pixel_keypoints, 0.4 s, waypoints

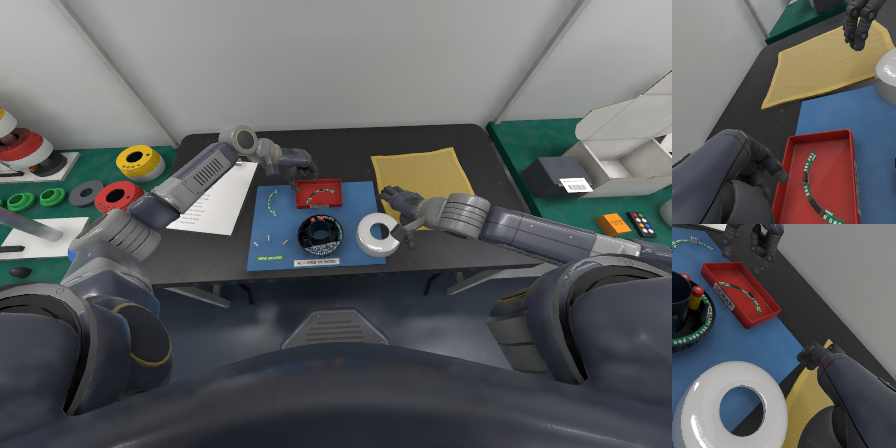R 160 -2 618, -1 47 88, -39 -81 43, 96, tips 15 -37 106, 21 130 107, 4 130 108, -13 131 104, -30 123 86. L -91 -131 704, 16 53 83, -83 52 -18, 34, tips 15 -10 125, 15 -74 126, 6 -44 74, -10 -40 66, -21 -39 60. Base. Head -3 62. Camera 1370, 0 -47 -88

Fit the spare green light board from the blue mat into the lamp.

R570460500567524500546473500t500500499m500501499r500500500l499503496 L442395492455444494462433493t500483500i500510500m500500500r500499499l500500500 B500500500 E500499
